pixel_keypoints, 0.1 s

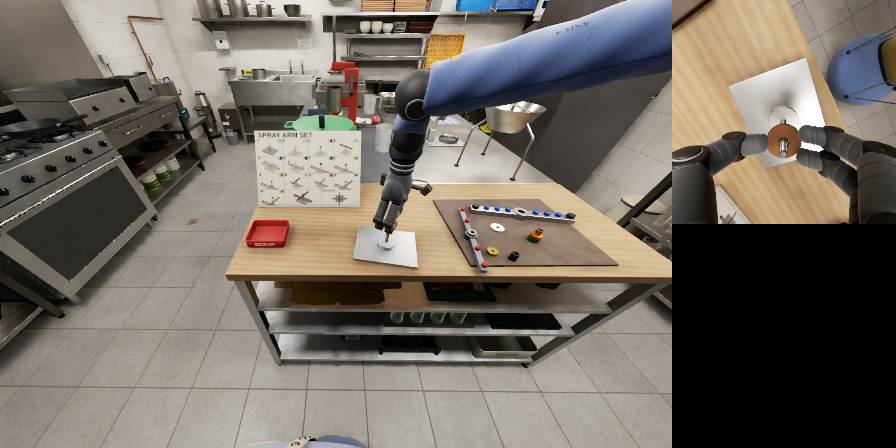R 168 -3 691, 0 76 65, -55 54 -63, 33, tips 0 -30 159, 15 26 160, -15 26 160. Base. Camera 1410, 0 -76 -65

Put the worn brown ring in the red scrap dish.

R562429463557478461551488473t500508497i500493498m500493497 B500500500
